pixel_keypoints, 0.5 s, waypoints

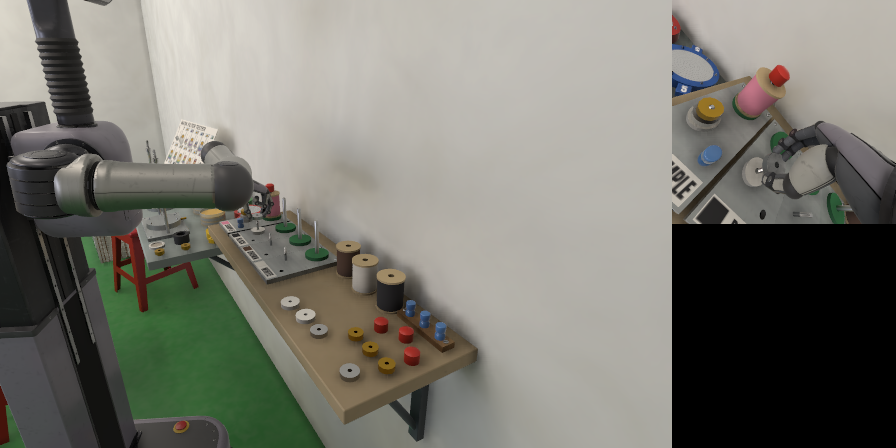R -217 -28 1120, 0 92 38, 87 -19 46, 24, tips 12 19 105, 20 55 105, 5 56 105, -9 36 47. Base. Camera 462, -1 -93 -38

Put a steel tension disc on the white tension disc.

R416422503416487504425484498t501510498i499495499m500494498r500500500 B500500500
